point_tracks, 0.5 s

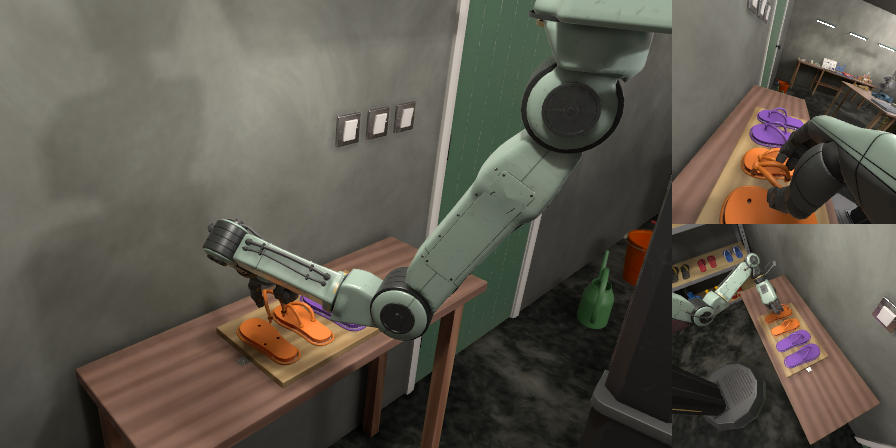R -139 164 1250, -16 73 66, 87 -21 45, 36, tips 21 27 149, 30 81 150, 8 84 149, -13 51 67. Camera 1616, 5 -90 -43
0: (277.4, 259.5, 1.170)
1: (260.6, 300.1, 1.237)
2: (283.7, 293.3, 1.262)
3: (0.021, 0.027, 0.149)
4: (0.030, 0.081, 0.150)
5: (0.008, 0.084, 0.149)
6: (-0.013, 0.051, 0.067)

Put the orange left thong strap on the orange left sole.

0: (271.1, 276.0, 1.170)
1: (257.6, 315.3, 1.239)
2: (274.5, 310.2, 1.257)
3: (0.022, 0.046, 0.145)
4: (0.029, 0.071, 0.147)
5: (0.008, 0.076, 0.147)
